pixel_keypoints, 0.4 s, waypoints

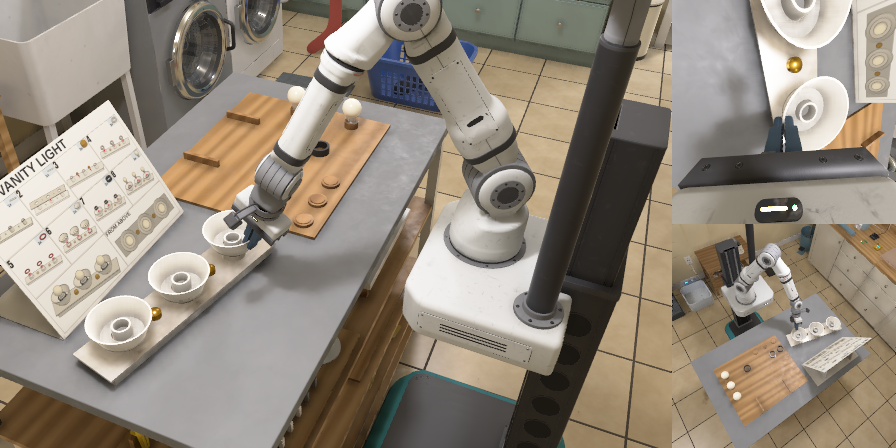R -174 35 1391, -32 54 77, -72 -67 17, 3. Base. Camera 1015, 2 -77 -64

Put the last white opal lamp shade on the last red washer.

R428481505417534505411525504 B500500500
